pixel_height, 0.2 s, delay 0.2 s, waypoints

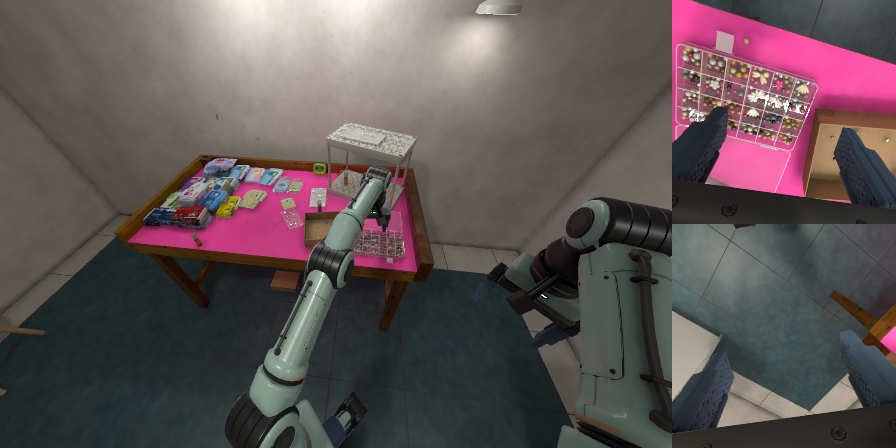R 314 406 171, 0 100 0, -62 0 79, 94. L 125 595 576, 1 100 8, -100 0 3, 94. Camera 755, 0 71 71, 100 0 0

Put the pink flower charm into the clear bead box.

done
